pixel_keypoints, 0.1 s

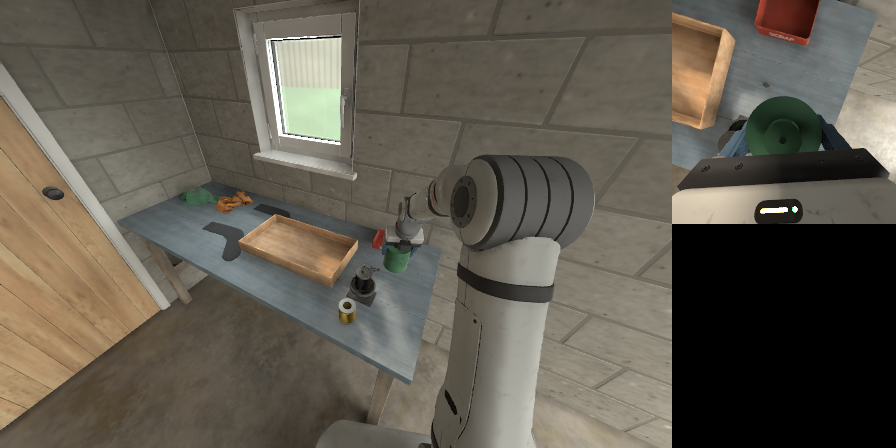R 215 98 786, 2 61 79, 100 6 -7, 84. Base. Camera 727, 0 -82 -58

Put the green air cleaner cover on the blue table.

R574523545553548541579552537 B500500500
